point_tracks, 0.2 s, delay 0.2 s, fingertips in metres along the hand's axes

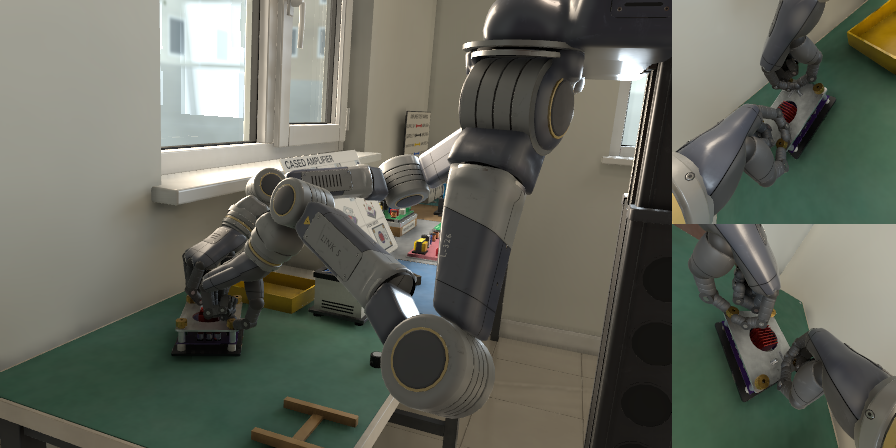R -219 142 961, -12 98 12, -69 0 -73, 0, tips 16 42 103, 20 51 105, 7 45 63, -10 43 56, -22 42 51. L -157 161 861, -5 98 21, 94 12 -33, 0, tips 10 -37 106, 25 -55 108, 7 -45 70, -10 -42 62, -21 -40 56. Base. Camera 386, 5 -98 -21
0: (213.4, 236.9, 0.946)
1: (211.4, 305.3, 0.968)
2: (201.4, 306.6, 0.953)
3 thumb: (0.016, 0.042, 0.103)
4 index: (0.020, 0.051, 0.105)
5 middle: (0.007, 0.045, 0.063)
6 ring: (-0.010, 0.043, 0.056)
7 little: (-0.022, 0.042, 0.051)
10: (233.4, 252.6, 0.837)
11: (238.2, 329.5, 0.858)
12: (226.8, 327.1, 0.865)
13 thumb: (0.010, -0.037, 0.106)
14 index: (0.025, -0.055, 0.108)
15 middle: (0.007, -0.045, 0.070)
16 ring: (-0.010, -0.042, 0.062)
17 little: (-0.021, -0.040, 0.056)
base: (0.000, 0.000, 0.000)

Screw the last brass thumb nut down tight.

0: (213.9, 245.6, 0.951)
1: (213.2, 313.1, 0.975)
2: (203.3, 314.8, 0.960)
3 thumb: (0.018, 0.046, 0.103)
4 index: (0.020, 0.045, 0.104)
7 little: (-0.021, 0.042, 0.052)
10: (231.4, 253.3, 0.836)
11: (238.1, 330.6, 0.857)
12: (223.2, 327.5, 0.865)
13 thumb: (0.012, -0.032, 0.105)
14 index: (0.024, -0.062, 0.108)
15 middle: (0.007, -0.045, 0.069)
